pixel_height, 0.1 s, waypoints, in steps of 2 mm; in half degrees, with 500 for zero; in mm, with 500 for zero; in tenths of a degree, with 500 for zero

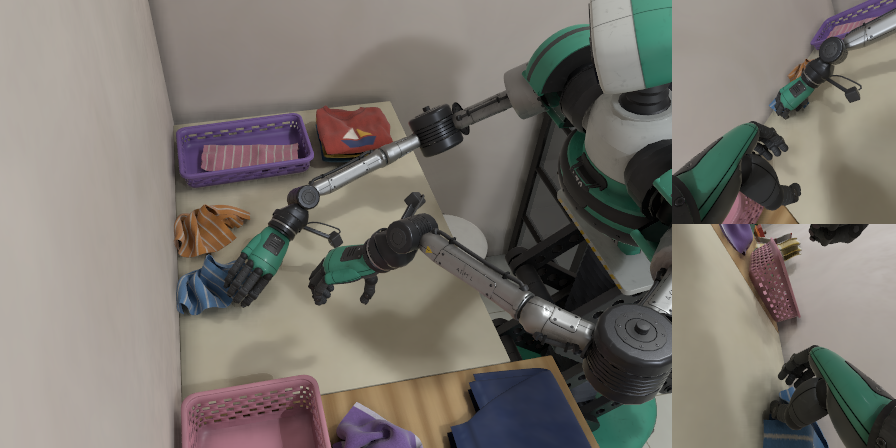R -177 989 824, -57 79 -24, -13 -37 -92, 32, tips 15 24 124, 21 70 125, 4 70 125, -12 71 122, -28 73 109. L 18 867 726, -1 100 0, 94 1 -33, 50, tips 15 -15 124, 21 -79 125, 4 -79 125, -13 -80 122, -28 -82 110. Base. Camera 1772, 0 69 72, 100 0 0

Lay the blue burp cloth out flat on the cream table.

R243293392500500500501t500500500i500500500m500500500r500500500l500500500 L345291453t500500500i500500501m500500500r500499500l500500500
